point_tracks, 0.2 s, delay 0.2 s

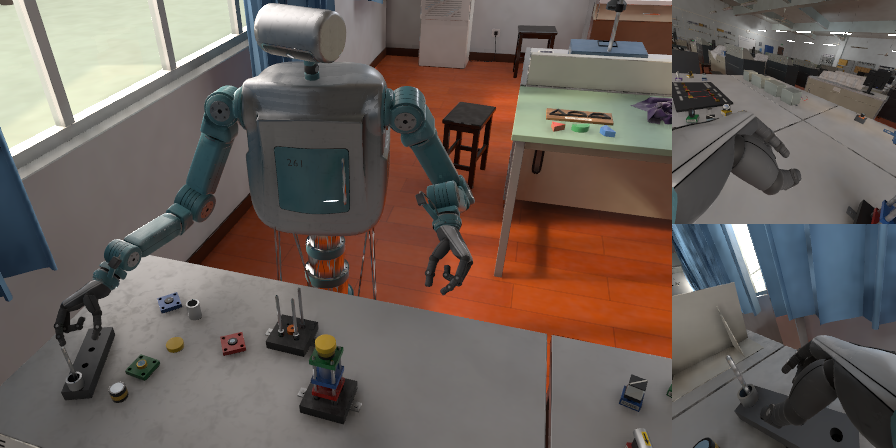R -598 264 1240, 20 90 -38, -97 15 -17, 36, tips 15 12 125, 15 83 125, 6 44 74. L 220 132 1152, -52 84 -13, -72 -36 59, 11, tips 15 -28 124, 15 -66 125, 6 -44 74. Base. Camera 1770, -4 -83 -55
0: (77.0, 287.5, 1.286)
1: (90.8, 334.2, 1.245)
2: (65.3, 338.7, 1.236)
3: (0.015, 0.012, 0.125)
4: (0.015, 0.083, 0.125)
5: (0.006, 0.044, 0.074)
10: (463.8, 237.1, 1.167)
11: (430.5, 281.0, 1.161)
12: (442.6, 287.2, 1.142)
13: (0.015, -0.028, 0.124)
14: (0.015, -0.066, 0.125)
15: (0.006, -0.044, 0.074)
base: (0.000, 0.000, 0.000)

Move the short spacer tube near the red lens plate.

0: (69.4, 301.4, 1.254)
1: (83.6, 349.5, 1.215)
2: (59.7, 354.3, 1.205)
3: (0.015, 0.013, 0.124)
4: (0.015, 0.080, 0.125)
5: (0.006, 0.043, 0.074)
10: (463.7, 237.1, 1.167)
11: (430.4, 281.0, 1.161)
12: (442.7, 287.2, 1.142)
15: (0.007, -0.044, 0.074)
